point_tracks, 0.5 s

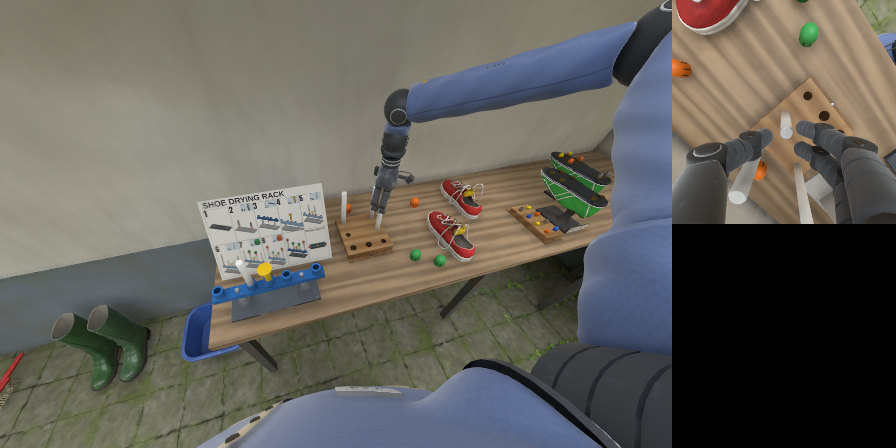R 179 -76 866, 0 68 74, -49 64 -59, 28, tips 0 -26 176, 15 25 178, -15 25 178. Base. Head -10 47. Camera 762, 0 -67 -74
0: (386.5, 177.6, 0.777)
1: (383.7, 199.6, 0.880)
2: (379.1, 207.0, 0.851)
3: (0.000, -0.026, 0.176)
4: (0.015, 0.025, 0.178)
5: (-0.015, 0.025, 0.178)
base: (0.000, 0.000, 0.000)
head: (-0.169, 0.827)

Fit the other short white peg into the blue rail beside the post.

0: (384.8, 185.8, 0.803)
1: (381.6, 207.1, 0.902)
2: (378.3, 212.5, 0.881)
3: (0.000, -0.018, 0.176)
4: (0.015, 0.017, 0.178)
5: (-0.015, 0.017, 0.178)
